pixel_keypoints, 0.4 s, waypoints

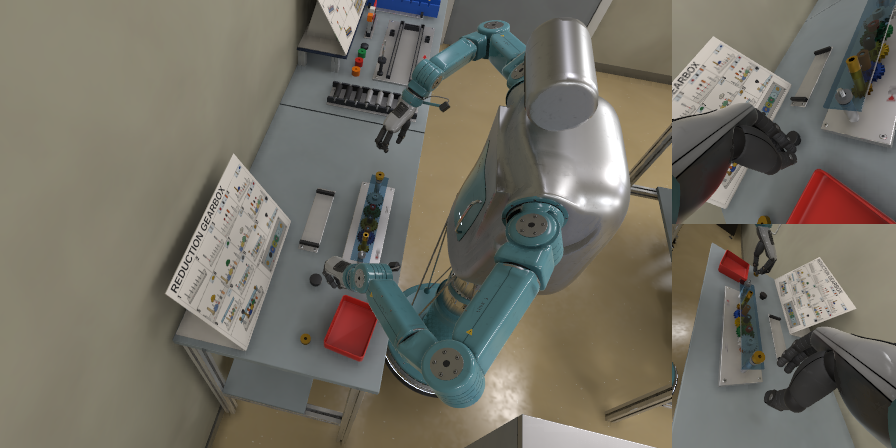R 169 -241 1388, -6 56 82, -80 47 -38, 40, tips 15 19 124, 21 74 126, 5 74 125. L 6 156 1211, -5 56 83, 71 60 -37, 0, tips 15 -41 124, 21 -53 126, 4 -51 125. Base. Camera 1180, 5 -56 -82

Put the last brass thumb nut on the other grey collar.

R561334500561374499548384501t500500500i500500500m500500500 L469635475477678469463648486t500524501i500476499m500475500 B500500500
